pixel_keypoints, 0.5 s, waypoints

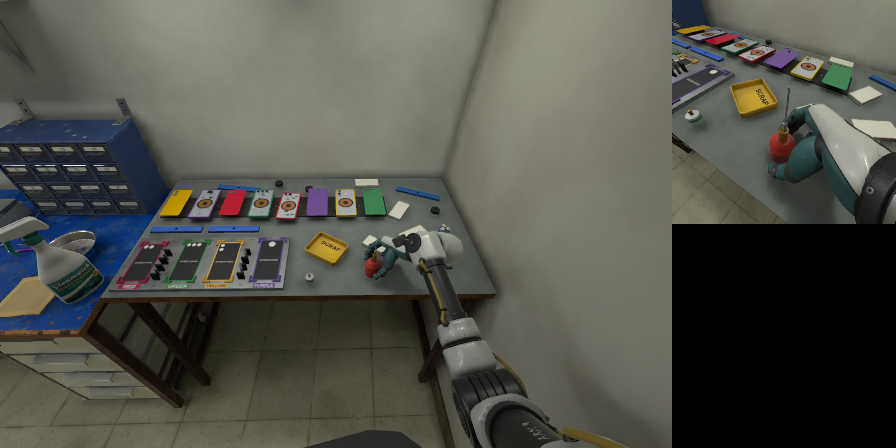R 106 120 824, -51 70 49, -23 -67 71, 52, tips 15 13 125, 24 80 125, 6 81 126, -10 41 65, -21 39 58. Base. Head -13 42. Camera 682, 0 -73 -69

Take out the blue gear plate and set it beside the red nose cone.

R574507486552569478541533495t500492500i500510501m500509500r500499502l501500501 B500500500
